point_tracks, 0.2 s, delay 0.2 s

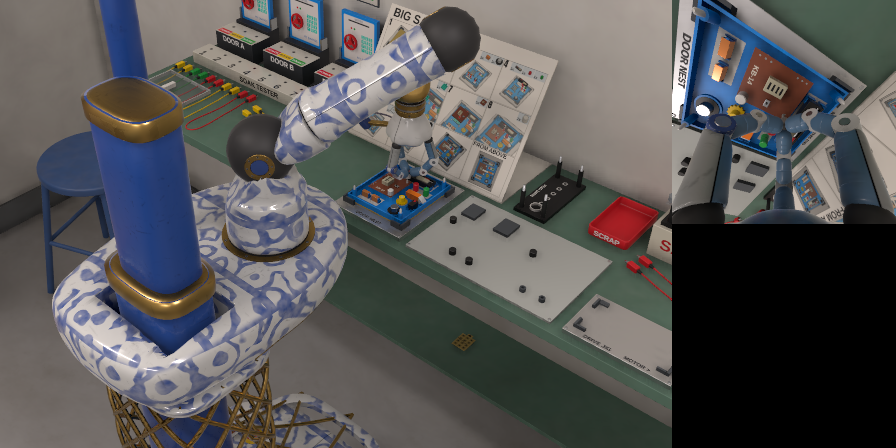R 147 -102 1799, 2 79 61, 67 -46 58, 6, tips 0 -10 133, 10 5 133, -10 6 133. Base. Camera 1061, -2 -79 -61
0: (408.3, 122.8, 1.725)
1: (402.7, 176.0, 1.791)
2: (410.5, 170.6, 1.806)
3: (0.000, -0.010, 0.133)
4: (0.010, 0.005, 0.133)
5: (-0.010, 0.006, 0.133)
base: (0.000, 0.000, 0.000)

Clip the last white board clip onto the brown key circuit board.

0: (409.0, 125.6, 1.730)
1: (404.2, 178.0, 1.797)
2: (410.3, 173.8, 1.809)
3: (0.000, 0.000, 0.125)
4: (-0.004, -0.003, 0.121)
5: (0.004, -0.002, 0.121)
